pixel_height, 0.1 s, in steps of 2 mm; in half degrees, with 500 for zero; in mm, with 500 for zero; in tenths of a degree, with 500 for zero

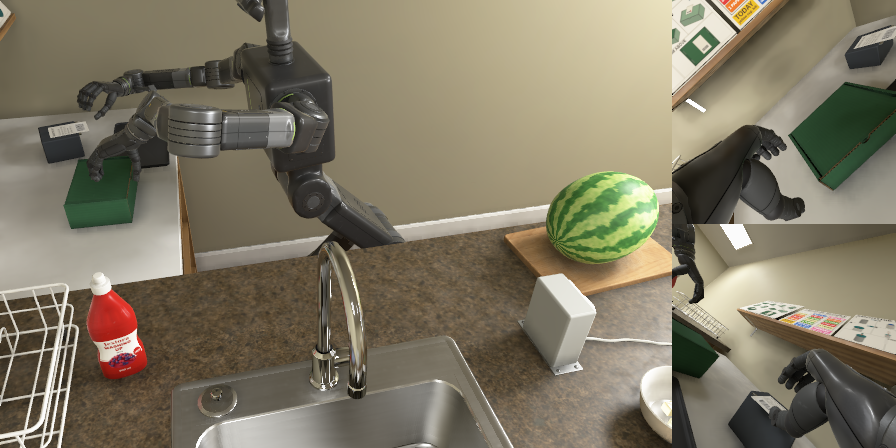R -768 786 1681, -37 55 -75, -23 -83 -50, 33, tips 15 22 124, 21 71 125, 4 71 125, -13 72 121, -27 74 109. L -533 738 1215, -13 99 0, 99 13 4, 71, tips 15 -4 124, 21 -90 125, 4 -90 125, -12 -90 121, -28 -92 108. Base. Camera 1740, 1 59 81, 100 -2 0

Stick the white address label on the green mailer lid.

R092112473485500506501t500500500i500500500m500500500r500500500l500500500 L117174501500500500500t500500500i500501500m500500500r500500500l500500500
